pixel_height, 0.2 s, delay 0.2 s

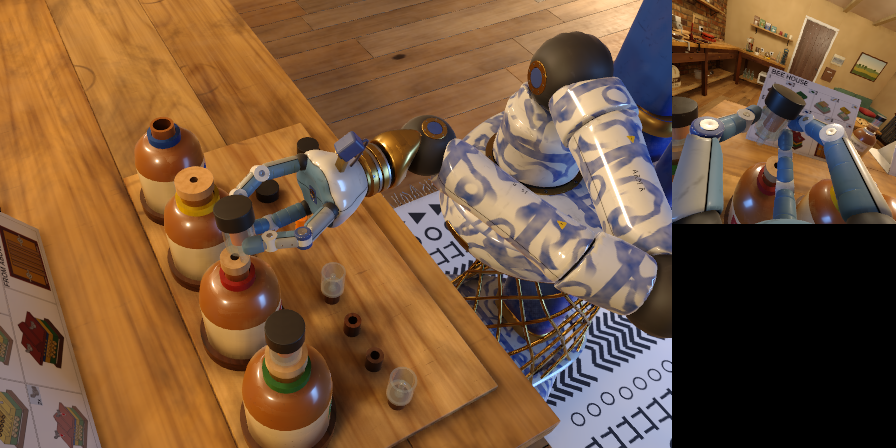R -79 486 405, -85 1 -53, -52 19 84, 25, tips 0 -36 148, 10 7 148, -9 8 147. Base. Camera 744, 4 76 64, 100 -5 0

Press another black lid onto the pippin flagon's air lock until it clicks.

R234214255517500511485t500512497i499493498m502493498
